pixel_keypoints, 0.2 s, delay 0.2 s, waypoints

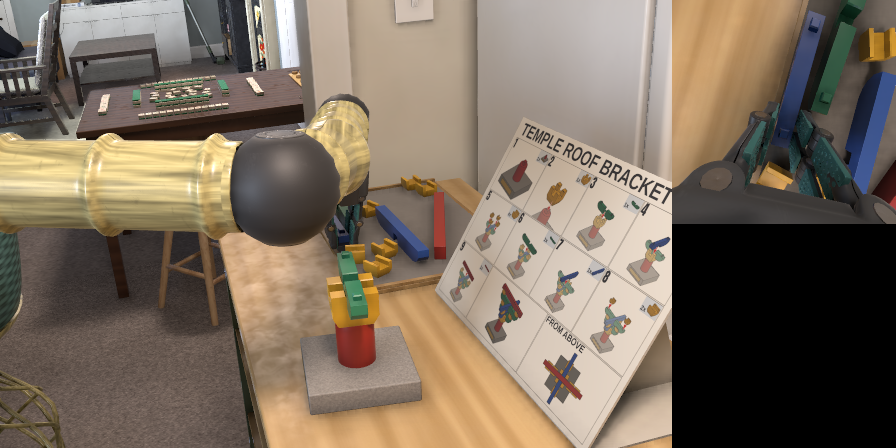R 10 13 1351, -1 78 63, 97 -15 20, 25. Camera 560, -7 -92 -38

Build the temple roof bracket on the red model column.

R505427500497511501513506499
